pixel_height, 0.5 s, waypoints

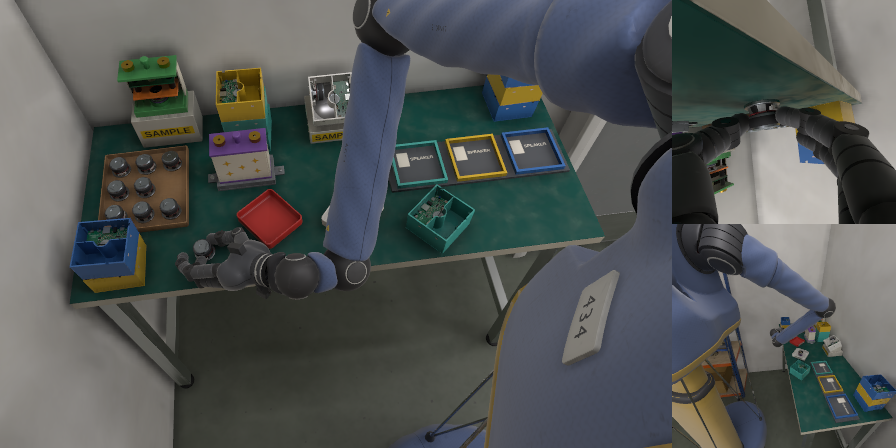R -291 947 508, -81 44 40, -51 -18 -84, 42, tips 0 -51 176, 15 0 170, -15 26 178. Base. Camera 980, -1 85 52, 100 1 0

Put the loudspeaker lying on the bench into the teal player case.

R206246062493499494485t500507499i500491494m500500500 B500500500
